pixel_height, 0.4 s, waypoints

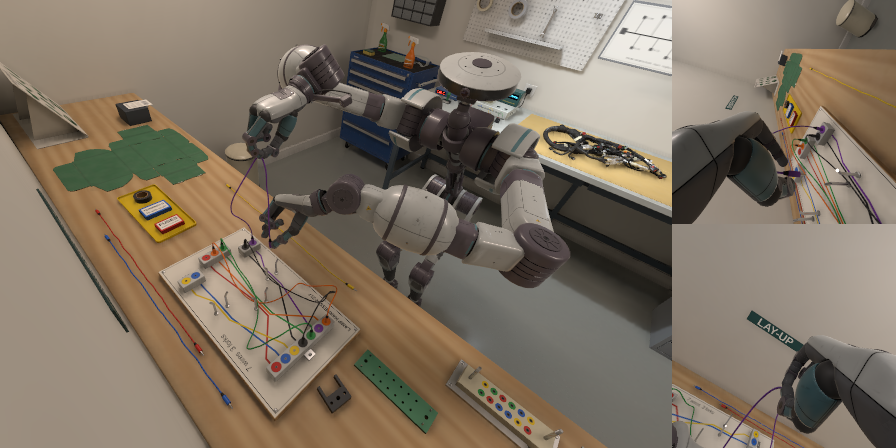R -130 366 605, -29 91 -31, -62 -42 -66, 0, tips 25 57 133, 28 72 135, 9 56 79. L -111 595 583, -49 78 -39, 73 13 -68, 9, tips 22 -37 153, 23 -79 155, 8 -54 93. Base. Camera 777, 7 67 74, 99 -11 0

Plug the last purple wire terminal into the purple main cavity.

R260157411501500500500t503520486i503481488m500500500 L270236182500500500491t500493499i501507499m500500498 B500500500
